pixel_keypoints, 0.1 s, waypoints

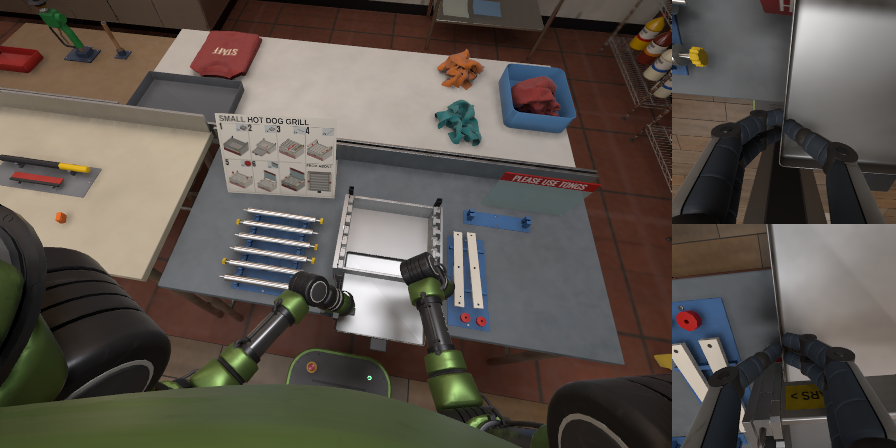R 275 222 938, 1 44 90, -99 -14 8, 0, tips 0 -10 145, 12 7 146, -12 7 146. L 5 262 919, 0 45 89, 99 15 -7, 0, tips 0 7 144, 12 -8 146, -12 -7 146. Base. Camera 1016, 0 -47 -88

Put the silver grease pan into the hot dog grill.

R600592483594608485584607485t500494499i500507499m500506499 L502609506506624505496622506t500485493i500516491m500517491 B500501500
